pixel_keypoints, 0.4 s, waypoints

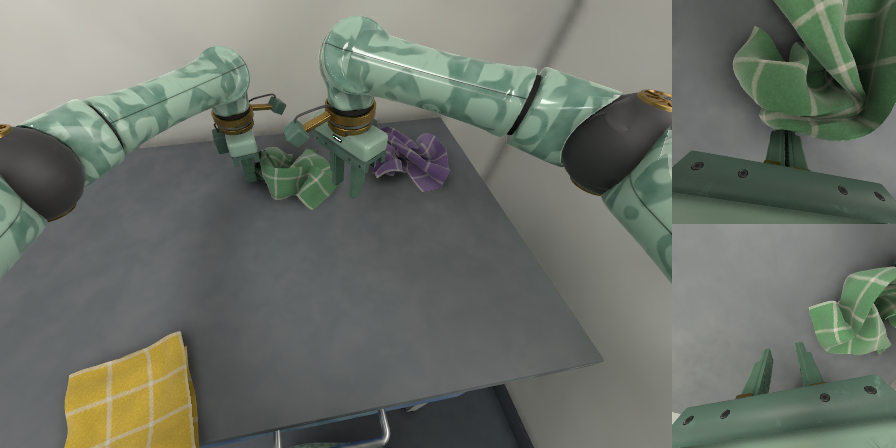R 18 -70 529, -1 61 79, -69 -58 44, 33. L -181 -104 644, -1 62 79, 35 74 -57, 2. Base. Head 0 52. Camera 1323, 0 -61 -79

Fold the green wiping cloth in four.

R512349500 L392349482408427488407420482 B500500500 E500500
